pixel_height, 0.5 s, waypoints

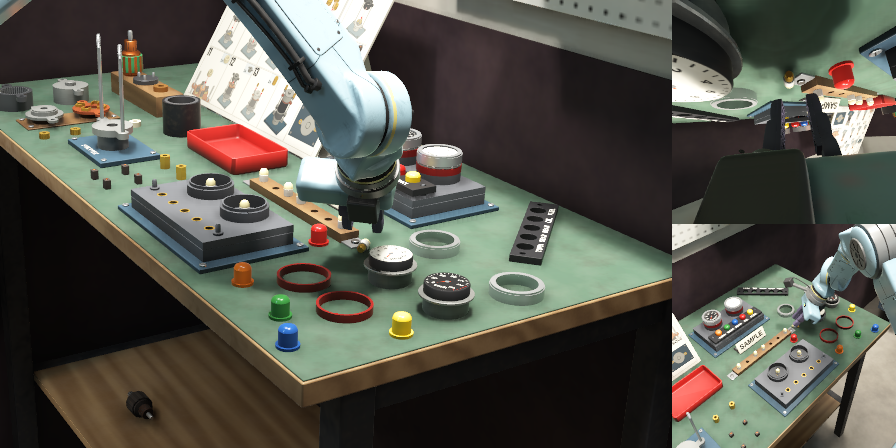R 55 457 1195, 10 81 58, -98 -1 20, 23. Camera 496, 1 36 93, 100 -3 0

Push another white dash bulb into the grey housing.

R372222035500493500500
